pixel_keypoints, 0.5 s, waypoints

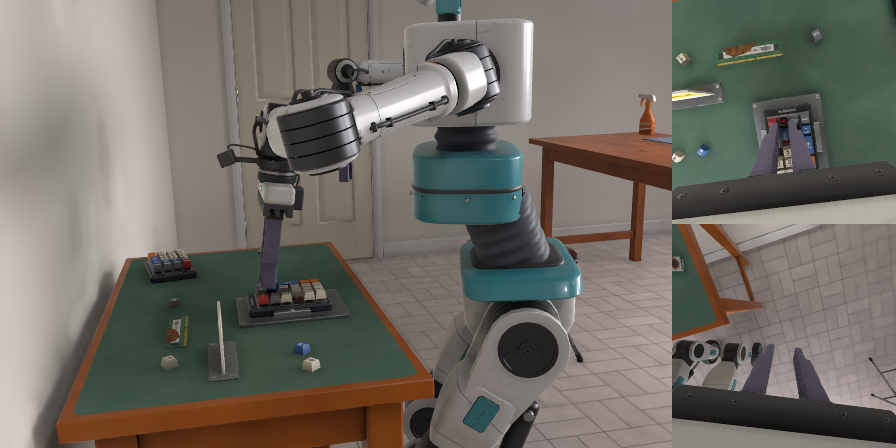R 26 -121 1743, 4 97 22, 24 -22 94, 33. L -114 91 1153, -11 97 20, -18 -21 96, 16. Base. Camera 1181, -4 -97 -22

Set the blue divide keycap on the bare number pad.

L438483502430583500432591504 B500500500
